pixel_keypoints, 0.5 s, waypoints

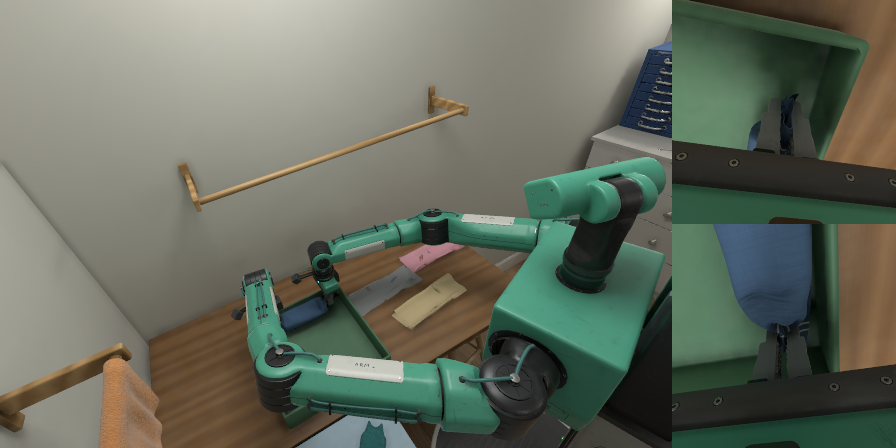R -24 262 1157, 12 79 60, -46 -49 74, 6. L -200 336 1098, 13 79 60, -46 -49 74, 7. Base. Camera 1730, -13 -79 -60

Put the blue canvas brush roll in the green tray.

R488578504494616507492612501 L430619505438652501440656508 B500500500
